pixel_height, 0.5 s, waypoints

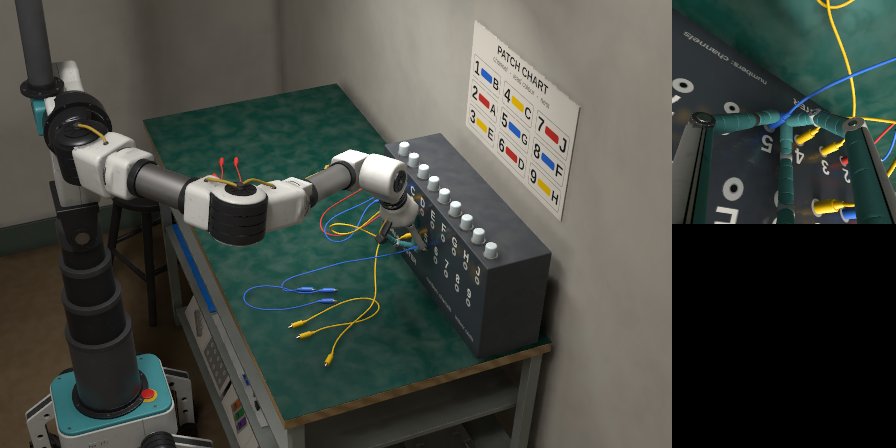R 175 1367 1781, 27 89 36, -52 -18 83, 4, tips 0 -12 197, 4 6 196, -3 5 198. Base. Camera 1489, 0 59 81, 100 0 0

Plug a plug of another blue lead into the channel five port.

R414245122505500502525t501522492i474482486m529480482 B500500500
